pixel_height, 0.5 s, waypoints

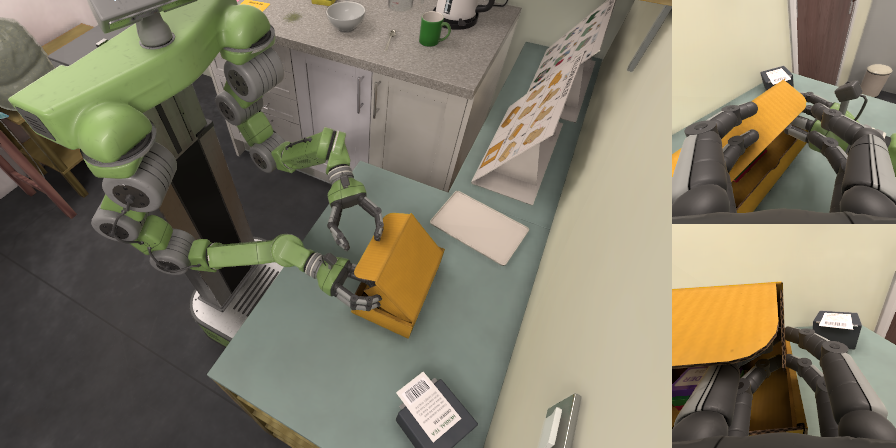R 62 860 414, 86 5 -51, -51 3 -86, 0, tips 18 -6 145, 18 5 146, -18 5 146, -18 -6 145. L 29 786 529, 27 34 -90, -96 14 -23, 59, tips 19 38 146, 18 -37 146, -18 -38 146, -18 38 146. Base. Camera 976, -3 81 59, 100 4 0

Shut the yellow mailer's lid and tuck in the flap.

R376297116500500500501t500509495i500486493m500486493r500513494 L361239188500500500501i500500500m500501501r500500500 B500500500
